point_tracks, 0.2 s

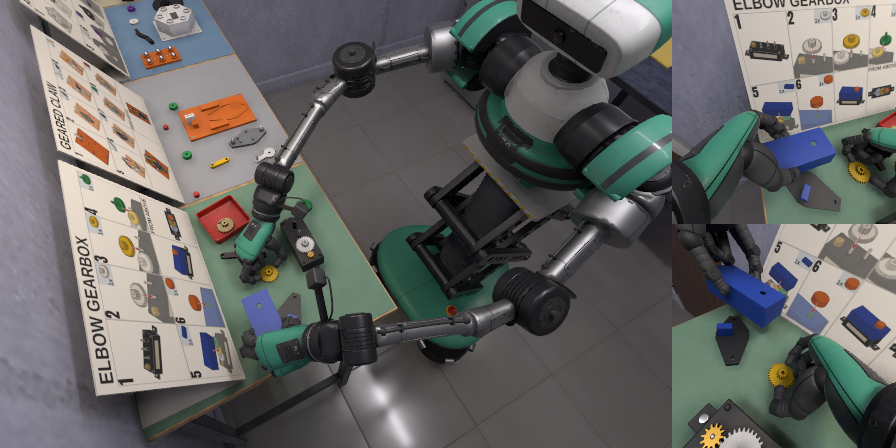R -151 112 861, 20 73 66, -73 56 -40, 20, tips 17 22 107, 17 69 108, 6 43 70, -10 40 62, -21 39 55. L -124 195 714, -30 2 95, 88 -38 28, 46, tips 15 -16 124, 24 -77 125, 7 -77 125, -10 -43 55, -22 -42 51. Base. Camera 795, 5 -53 -85
0: (248.4, 235.3, 0.782)
1: (274.3, 267.8, 0.868)
2: (260.2, 278.7, 0.853)
3: (0.017, 0.022, 0.107)
4: (0.017, 0.069, 0.108)
5: (0.006, 0.043, 0.070)
6: (-0.010, 0.040, 0.062)
7: (-0.021, 0.039, 0.055)
10: (278.3, 347.1, 0.599)
11: (284.4, 320.2, 0.723)
12: (251.1, 336.5, 0.704)
13: (0.015, -0.016, 0.124)
14: (0.024, -0.077, 0.125)
15: (0.007, -0.077, 0.125)
16: (-0.010, -0.043, 0.055)
17: (-0.022, -0.042, 0.051)
base: (0.000, 0.000, 0.000)

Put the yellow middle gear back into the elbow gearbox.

0: (248.5, 235.5, 0.782)
1: (271.8, 269.9, 0.866)
2: (262.9, 276.8, 0.856)
3: (0.018, 0.032, 0.104)
4: (0.019, 0.059, 0.104)
5: (0.006, 0.043, 0.067)
6: (-0.010, 0.040, 0.059)
7: (-0.021, 0.039, 0.053)
10: (278.3, 347.1, 0.599)
11: (280.8, 322.0, 0.721)
12: (254.9, 334.6, 0.706)
13: (0.020, -0.063, 0.106)
14: (0.021, -0.053, 0.119)
15: (0.006, -0.054, 0.117)
17: (-0.022, -0.041, 0.051)
